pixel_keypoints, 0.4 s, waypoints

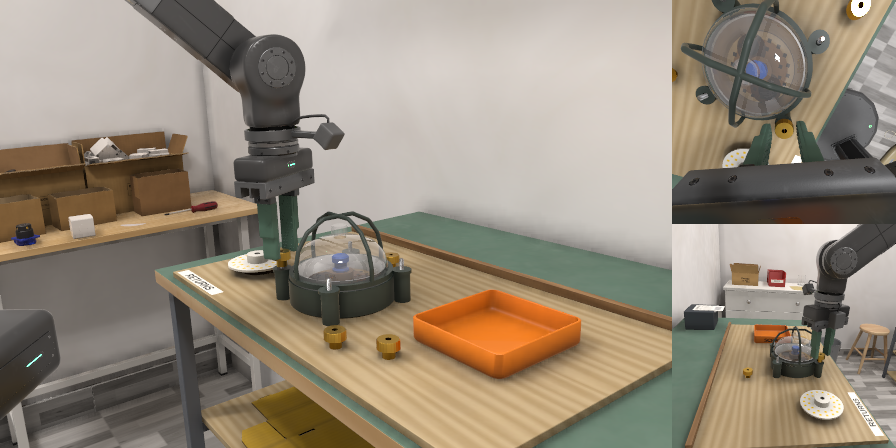R -71 28 799, 5 97 24, -49 23 -84, 31. Camera 298, -5 -97 -24

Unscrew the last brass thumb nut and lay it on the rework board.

R437394501448529485439535517
